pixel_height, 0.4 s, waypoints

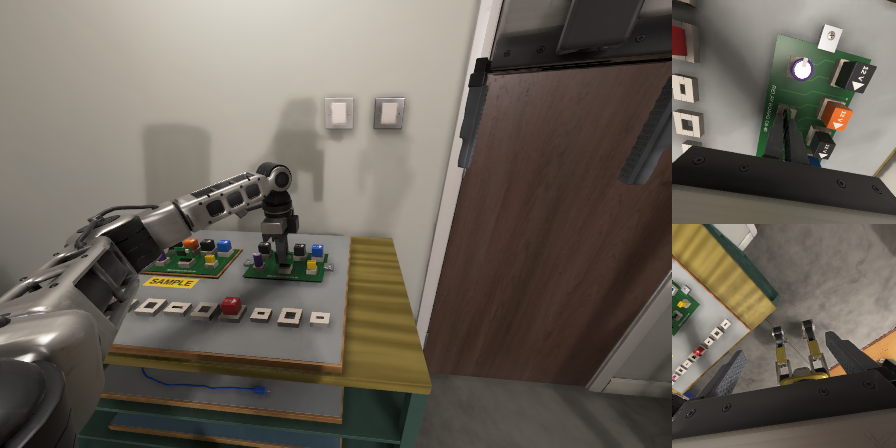R 188 36 219, 0 100 0, 83 0 -55, 110. L -137 330 515, 1 100 0, 9 0 100, 5. Base. Camera 404, 0 42 91, 100 0 0

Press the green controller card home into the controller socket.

R539159368 L282255074499500501517 B500500500
